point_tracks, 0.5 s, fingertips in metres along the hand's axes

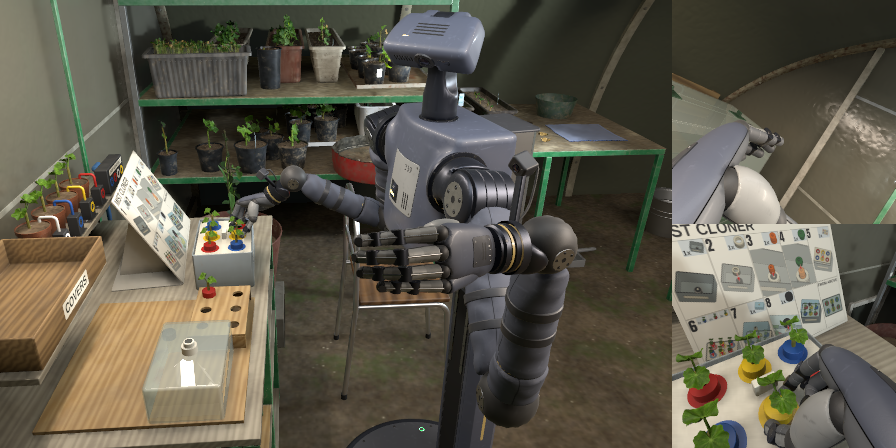R -280 20 1595, -38 92 -5, -76 -29 58, 15, tips 16 25 124, 15 66 126, 7 45 63, -10 43 56, -22 42 51. L 46 20 649, -96 2 27, 26 -6 96, 96, tips 15 12 123, 21 -106 124, 4 -106 125, -13 -107 122, -28 -104 102. Base. Camera 828, 0 -90 -43
0: (253.1, 191.4, 1.600)
1: (240.8, 232.0, 1.585)
2: (232.7, 228.4, 1.605)
3 thumb: (0.016, 0.025, 0.124)
4 index: (0.015, 0.066, 0.126)
5 middle: (0.007, 0.045, 0.063)
6 ring: (-0.010, 0.043, 0.056)
7 little: (-0.022, 0.042, 0.051)
10: (481.8, 239.7, 0.617)
11: (383.9, 236.6, 0.705)
12: (364.2, 245.5, 0.593)
13 thumb: (0.015, 0.012, 0.123)
14 index: (0.021, -0.106, 0.124)
15 middle: (0.004, -0.106, 0.125)
16 ring: (-0.013, -0.107, 0.122)
17 little: (-0.028, -0.104, 0.102)
base: (0.000, 0.000, 0.000)

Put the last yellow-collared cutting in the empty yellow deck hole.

0: (257.6, 180.0, 1.597)
1: (246.9, 221.2, 1.577)
2: (235.7, 216.5, 1.605)
3 thumb: (0.016, 0.017, 0.124)
4 index: (0.015, 0.076, 0.126)
5 middle: (0.007, 0.044, 0.070)
6 ring: (-0.010, 0.041, 0.060)
7 little: (-0.021, 0.039, 0.055)
10: (481.6, 239.7, 0.617)
11: (383.7, 236.6, 0.705)
12: (364.0, 245.5, 0.593)
